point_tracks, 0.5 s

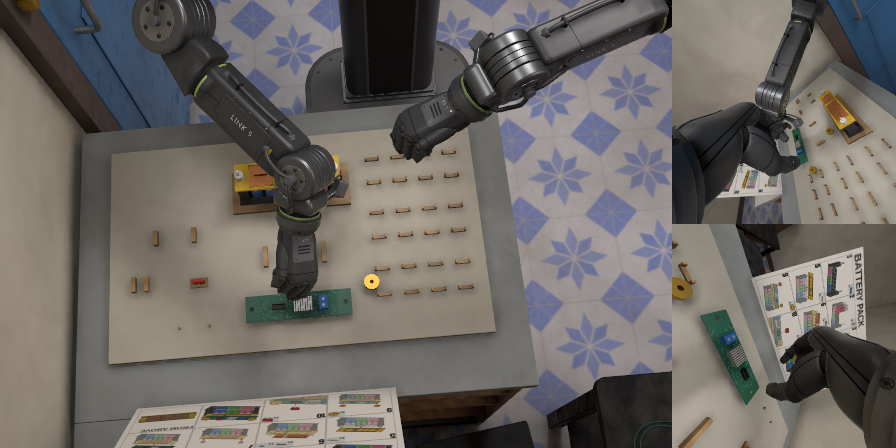R -76 89 1291, -41 43 80, 30 90 -33, 20, tips 13 16 105, 13 62 105, 5 36 62, -9 34 55, -18 32 50. L 111 -110 1175, -7 44 89, 97 -19 16, 13, tips 12 -21 105, 13 -57 105, 6 -37 62, -8 -34 55, -18 -32 50. Base. Camera 1364, -6 -32 -95
0: (316.5, 248.7, 1.195)
1: (282.5, 268.5, 1.297)
2: (289.7, 292.3, 1.284)
3: (0.013, 0.016, 0.105)
4: (0.013, 0.062, 0.105)
5: (0.005, 0.036, 0.062)
6: (-0.009, 0.034, 0.055)
7: (-0.018, 0.032, 0.050)
10: (427.7, 95.2, 1.067)
11: (424.8, 142.7, 1.177)
12: (402.2, 146.7, 1.172)
13: (0.012, -0.021, 0.105)
14: (0.013, -0.057, 0.105)
15: (0.006, -0.037, 0.062)
16: (-0.008, -0.034, 0.055)
17: (-0.018, -0.032, 0.050)
base: (0.000, 0.000, 0.000)

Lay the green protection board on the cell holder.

0: (341.8, 278.1, 1.236)
1: (301.4, 285.6, 1.338)
2: (303.0, 309.9, 1.325)
10: (428.6, 95.3, 1.067)
11: (425.6, 142.7, 1.177)
12: (403.1, 146.7, 1.172)
13: (0.013, -0.021, 0.105)
14: (0.013, -0.058, 0.105)
17: (-0.017, -0.032, 0.050)
